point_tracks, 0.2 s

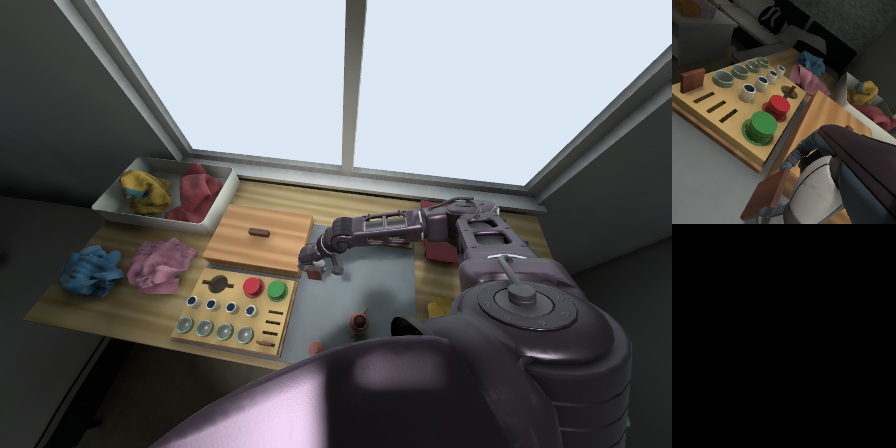R -71 139 671, 4 66 75, -99 -9 12, 26, tips 12 11 105, 12 63 105, 5 37 53, -8 34 48, -18 34 43. Base. Head -21 57. Camera 1510, 0 -54 -84
0: (306.1, 246.1, 0.581)
1: (319.0, 270.1, 0.669)
2: (304.0, 268.4, 0.674)
3: (0.012, 0.011, 0.105)
4: (0.012, 0.063, 0.105)
5: (0.005, 0.037, 0.053)
6: (-0.008, 0.034, 0.048)
7: (-0.018, 0.034, 0.043)
base: (0.000, 0.000, 0.000)
head: (-0.359, 1.001)

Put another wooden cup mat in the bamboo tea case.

0: (289.6, 255.5, 0.567)
1: (303.0, 282.5, 0.646)
2: (292.7, 281.6, 0.650)
3: (0.013, 0.026, 0.103)
4: (0.014, 0.049, 0.102)
7: (-0.018, 0.035, 0.043)
head: (-0.357, 1.001)
